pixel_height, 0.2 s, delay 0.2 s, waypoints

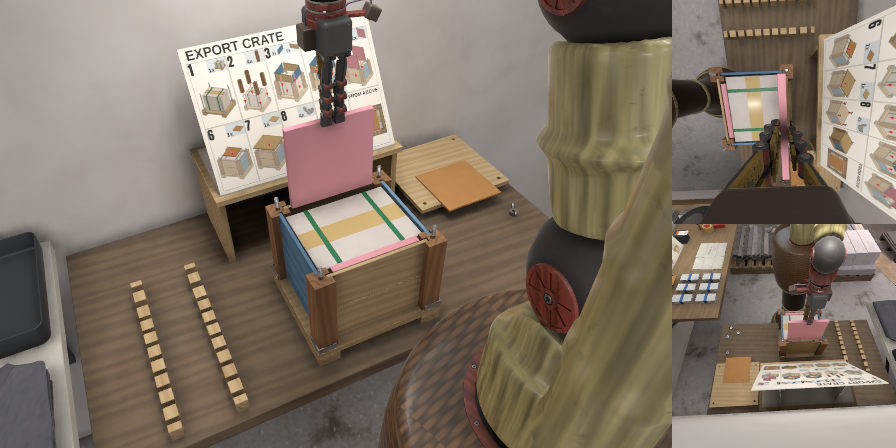R -24 501 860, 0 100 0, -43 0 90, 12. Base. Camera 917, -2 67 74, 100 3 0

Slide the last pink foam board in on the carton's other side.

R329115406500499500499 B500500500
